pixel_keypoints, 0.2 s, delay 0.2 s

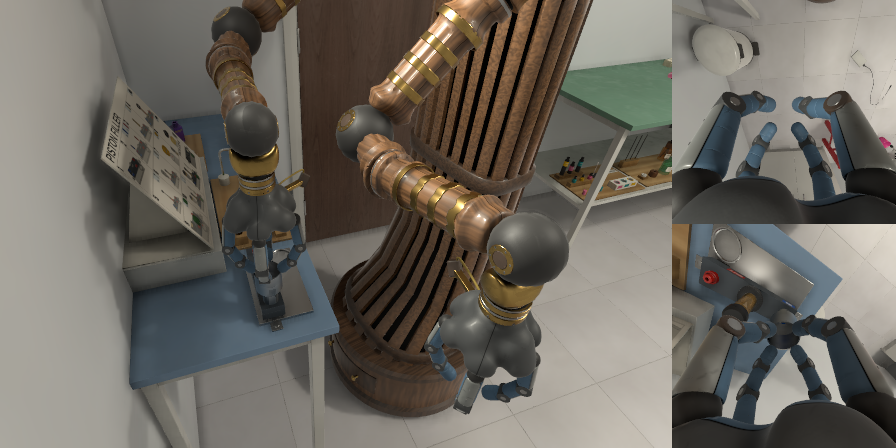R -135 79 801, -2 79 62, 7 62 -78, 36, tips 0 -28 179, 30 0 179, 1 27 179, -28 -1 178. L 207 242 640, -1 76 65, 49 -56 67, 40, tips 0 30 179, 30 0 179, 0 -30 179, -30 0 179. Base. Camera 1514, 2 -77 -63

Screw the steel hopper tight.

R425493509443553506418578516t500500500i495499498m495508503r493502503 L651665500637708502625759497t500500500i500500500m500500500r500500500 B500500500
